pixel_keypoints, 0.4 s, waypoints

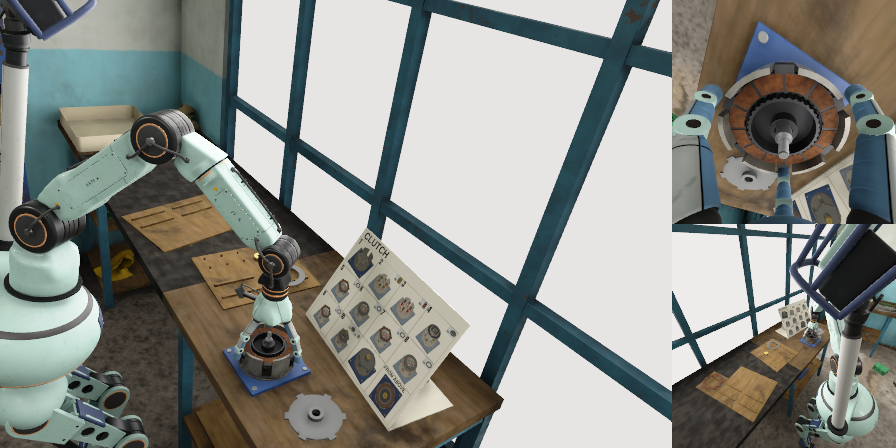R -162 288 1229, -16 87 47, 80 -16 57, 142, tips 0 -82 147, 70 40 147, -71 40 147. Base. Camera 922, 15 -87 -48

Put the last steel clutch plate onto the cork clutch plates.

R438603488t500500500i500500500m500500500 B500500500
